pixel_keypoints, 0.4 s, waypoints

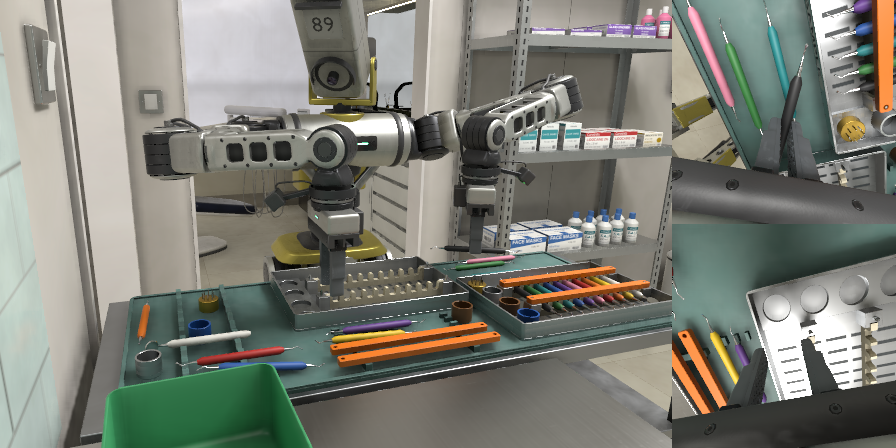R -6 90 812, -1 96 27, -31 -26 92, 37. L 261 41 988, 0 96 27, -18 26 -95, 9. Base. Camera 370, 0 -96 -27

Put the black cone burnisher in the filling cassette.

R420491408427625408420602414 L586444453580545459585541448 B500500500
